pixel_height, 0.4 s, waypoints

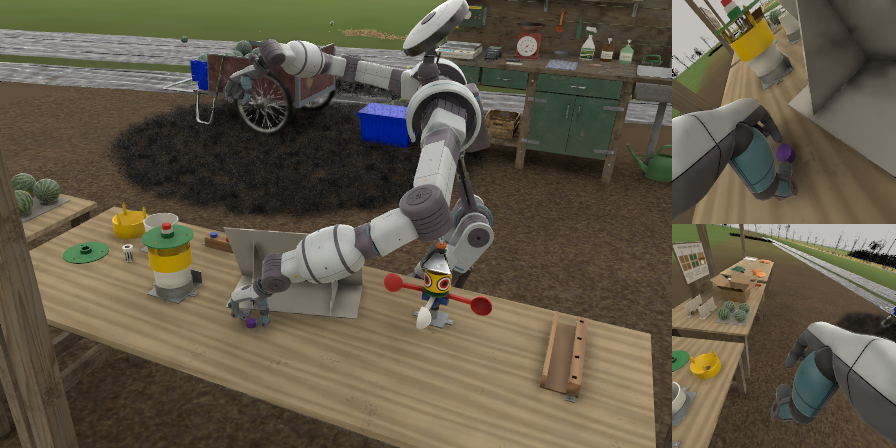R -394 631 2317, -24 93 -28, -77 0 64, 20, tips 24 30 133, 25 87 135, 8 54 93. L -246 1072 1461, 1 100 1, 90 0 -44, 23, tips 24 -28 133, 25 -89 135, 8 -54 93. Base. Camera 1085, 1 45 89, 100 -1 0

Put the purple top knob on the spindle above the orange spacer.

R234103453500500500501t500500500i500500500m500500499 L250326000500500500501t500500500i500500499m500500500 B500500500
